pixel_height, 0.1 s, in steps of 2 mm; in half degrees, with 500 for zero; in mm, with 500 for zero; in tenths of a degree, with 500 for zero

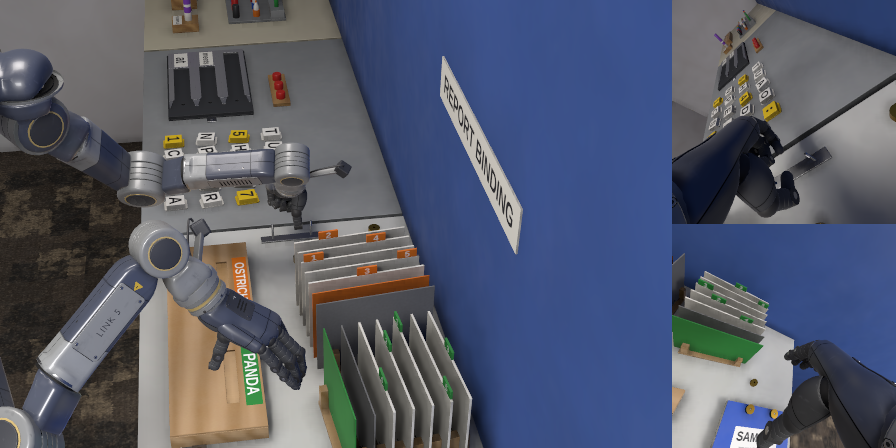R -116 995 1054, 0 100 0, 99 0 -12, 96, tips 15 -12 123, 21 106 124, 4 106 125, -13 107 122, -28 104 102. L -89 1231 1738, 1 100 -1, 17 -1 -99, 14, tips 17 -26 106, 18 -67 108, 6 -44 74, -10 -40 66, -21 -39 59. Base. Camera 2135, 0 58 81, 100 0 0

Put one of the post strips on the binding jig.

R255365570 L295228441500500501499t500500500i500500500m500500500r500500500l500500500
